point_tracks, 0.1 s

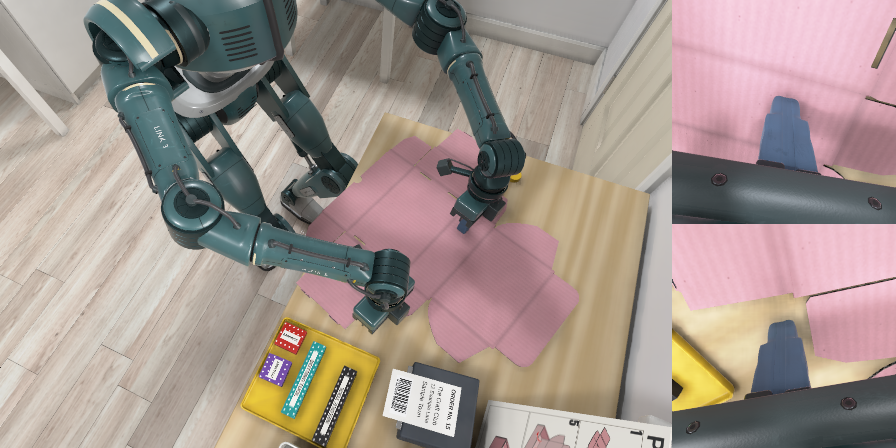R 86 176 869, 3 48 88, 69 -64 33, 0. L 267 4 948, -7 56 83, 70 -57 44, 0. Base. Camera 865, -4 -47 -88
0: (383.8, 293.4, 0.764)
1: (376.4, 318.9, 0.865)
2: (383.3, 311.4, 0.872)
10: (482.7, 189.6, 0.849)
11: (466.0, 222.4, 0.952)
12: (460.5, 227.8, 0.944)
base: (0.000, 0.000, 0.000)

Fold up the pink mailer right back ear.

0: (389.7, 289.3, 0.769)
1: (381.9, 315.1, 0.870)
2: (388.8, 307.6, 0.877)
10: (482.2, 192.6, 0.856)
11: (465.5, 224.7, 0.960)
12: (460.0, 230.2, 0.951)
